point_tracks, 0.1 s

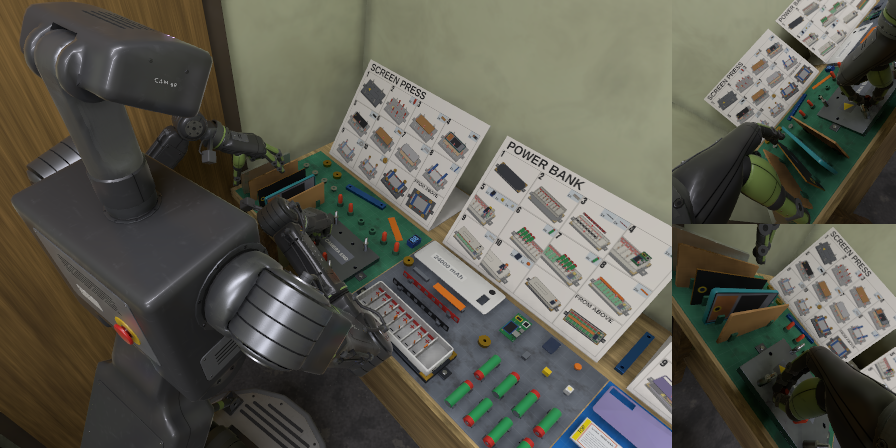R -61 45 1108, 7 68 73, 52 -65 55, 0, tips 16 38 124, 23 49 124, 6 57 126, -10 43 56, -22 41 51. L -196 -126 1154, 12 62 78, -94 32 -12, 96, tips 15 12 123, 23 -106 124, 6 -106 125, -10 -40 66, -21 -39 60. Base. Camera 862, 1 -70 -72
0: (304.1, 207.0, 1.020)
1: (307.7, 244.4, 1.103)
2: (312.3, 238.8, 1.114)
3: (0.016, 0.038, 0.124)
4: (0.023, 0.049, 0.124)
5: (0.006, 0.057, 0.126)
6: (-0.010, 0.043, 0.056)
7: (-0.022, 0.041, 0.051)
10: (245.0, 137.3, 1.060)
11: (235.8, 180.6, 1.147)
12: (279.6, 166.4, 1.160)
13: (0.015, 0.012, 0.123)
14: (0.023, -0.106, 0.124)
15: (0.006, -0.106, 0.125)
16: (-0.010, -0.040, 0.066)
17: (-0.021, -0.039, 0.060)
base: (0.000, 0.000, 0.000)

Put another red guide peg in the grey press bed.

0: (304.8, 206.9, 1.021)
1: (307.6, 244.5, 1.103)
2: (312.5, 238.5, 1.115)
3: (0.016, 0.036, 0.124)
4: (0.023, 0.051, 0.124)
5: (0.006, 0.059, 0.126)
6: (-0.011, 0.042, 0.056)
7: (-0.021, 0.041, 0.051)
